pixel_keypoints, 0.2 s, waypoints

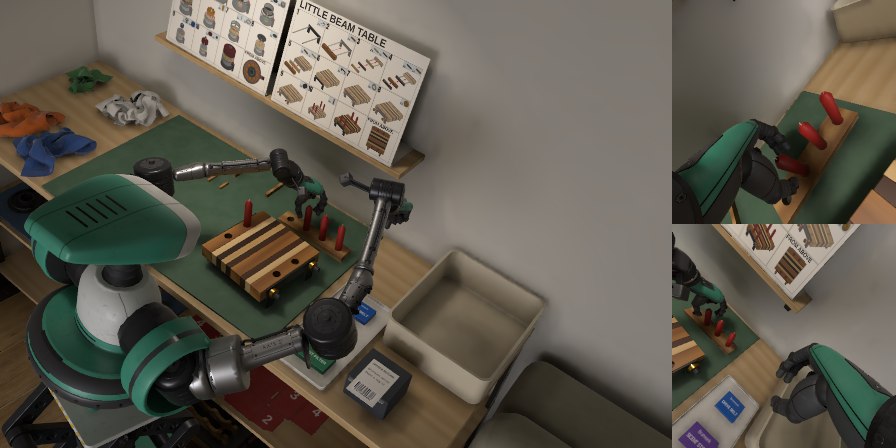R 111 9 1644, -14 73 67, 41 -57 71, 26, tips 15 26 125, 24 68 126, 7 67 125, -10 40 66, -21 39 60. L -79 -35 1990, -14 73 66, -86 24 -45, 40, tips 14 -19 124, 23 -74 125, 6 -74 125, -10 -40 66, -21 -39 59. Base. Camera 2232, 14 -73 -67

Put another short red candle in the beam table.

R554448500540513498549495501t500500500i500500500m500501500r500500499l500500500 L477434500462485499482477501t500500500m500500500r500500500l501500499 B500500500
